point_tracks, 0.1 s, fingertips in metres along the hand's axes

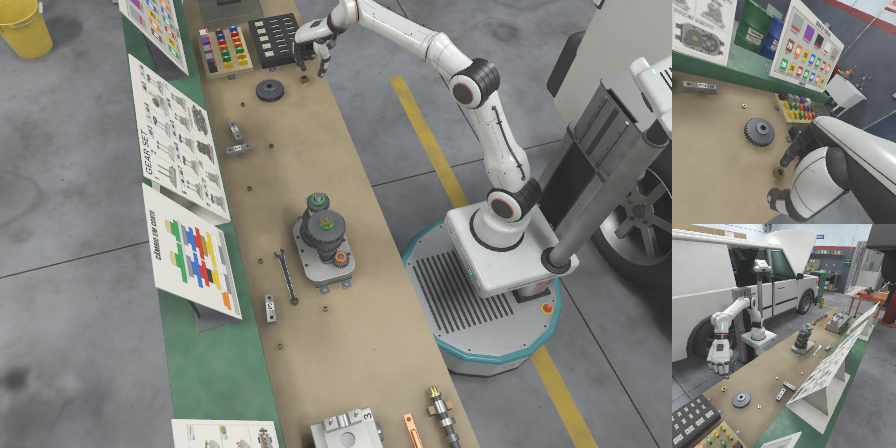R -79 -505 1655, 0 53 85, -89 -38 24, 23, tips 21 35 177, 22 98 178, 9 62 105, -14 57 94, -31 55 84. Base. Camera 2060, 1 -52 -85
0: (309.4, 37.0, 1.553)
1: (316.7, 70.0, 1.649)
2: (305.0, 65.9, 1.660)
3 thumb: (0.021, 0.035, 0.177)
4 index: (0.022, 0.098, 0.178)
5 middle: (0.009, 0.062, 0.105)
6 ring: (-0.014, 0.057, 0.094)
7 little: (-0.031, 0.055, 0.084)
base: (0.000, 0.000, 0.000)

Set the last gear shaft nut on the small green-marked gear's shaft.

0: (309.1, 36.6, 1.566)
1: (316.1, 69.3, 1.663)
2: (304.5, 65.0, 1.673)
4 index: (0.022, 0.097, 0.178)
6 ring: (-0.014, 0.057, 0.093)
7 little: (-0.030, 0.055, 0.084)
